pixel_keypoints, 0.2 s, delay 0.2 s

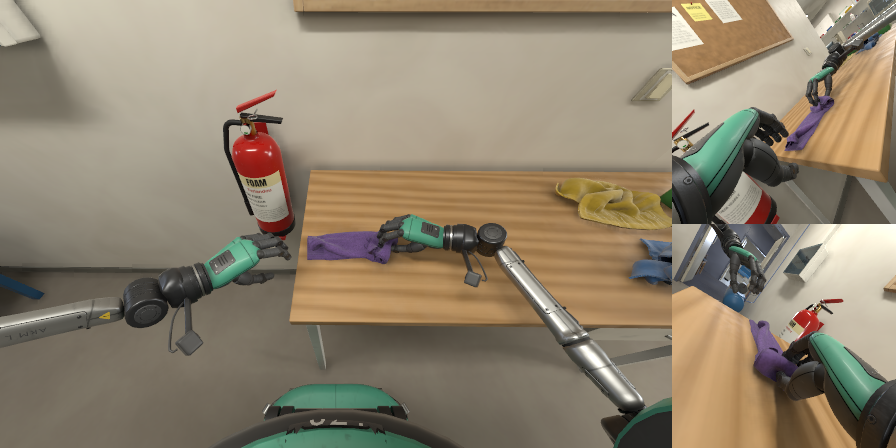R 135 59 584, -53 39 75, -77 -59 -24, 8, tips 16 42 121, 21 64 125, 4 67 124, -12 64 122, -27 65 109. L -130 91 493, 47 23 85, -61 79 12, 44, tips 15 -18 124, 21 -77 125, 4 -76 125, -12 -77 121, -27 -78 109. Base. Head 0 43. Camera 1316, 0 -66 -75

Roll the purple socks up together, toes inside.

R591514515551536504546529504t501507498i500491498m500497500r500498500l500499500 L393553500431579501450542499t500500501m500500500r500500500l500500500 B500500500
